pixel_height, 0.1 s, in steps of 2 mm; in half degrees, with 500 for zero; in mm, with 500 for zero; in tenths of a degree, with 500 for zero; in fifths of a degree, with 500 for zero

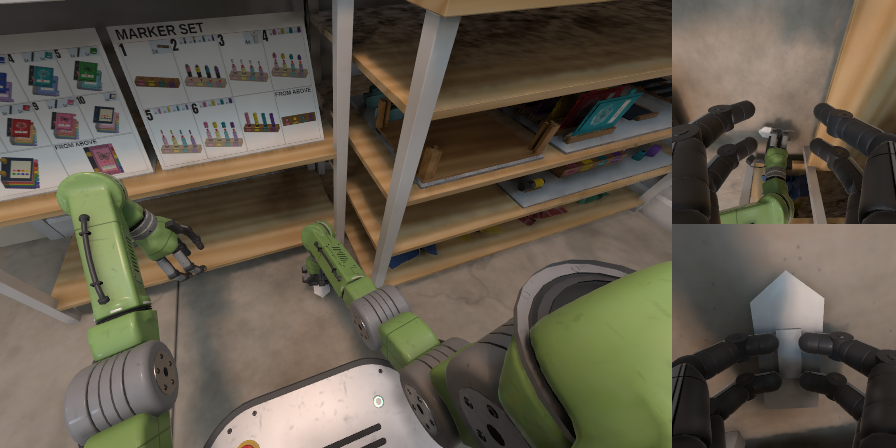R -48 846 455, 0 100 0, -99 0 -12, 14, tips 19 -11 130, 18 19 130, -18 20 130, -18 -10 130. L -348 555 352, 21 97 12, -37 -3 93, 50, tips 18 33 147, 18 -33 146, -18 -33 146, -18 33 147. Base. Head -19 50. Camera 876, 0 77 64, 100 0 0

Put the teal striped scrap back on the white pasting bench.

R321278015500500500486t500501499i500496499m500496498r500505497 L192259161500500500501t500500500i500500500m500500500r500500500 B500500500 E500500
